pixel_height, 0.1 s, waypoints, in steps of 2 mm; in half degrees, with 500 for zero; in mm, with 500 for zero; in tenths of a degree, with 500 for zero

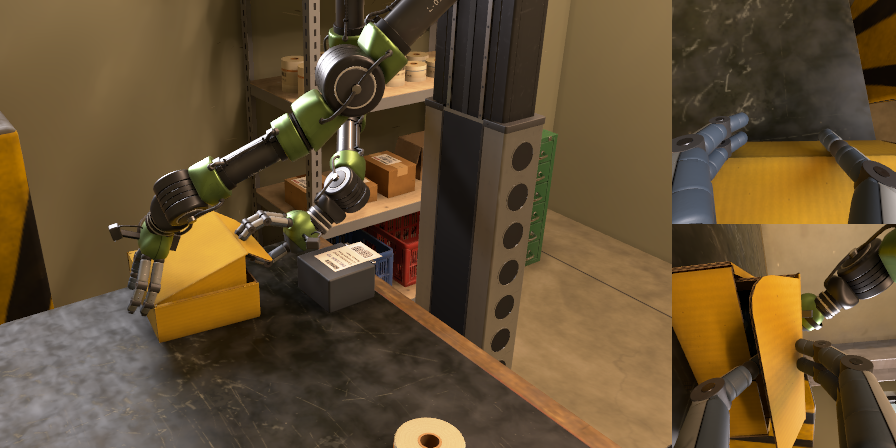R -178 649 1242, -90 0 -44, 0 -100 0, 26, tips 0 -22 145, 12 20 147, -12 21 147. L -370 694 1127, -37 91 -17, -36 3 93, 78, tips 0 47 145, 12 -47 147, -12 -48 147. Base. Camera 1612, 0 44 90, 100 0 0

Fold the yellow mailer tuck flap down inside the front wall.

R244244479505500489508t500497500i500505500m500505500 L138295456499501499499t500500500m500501500 B500501500
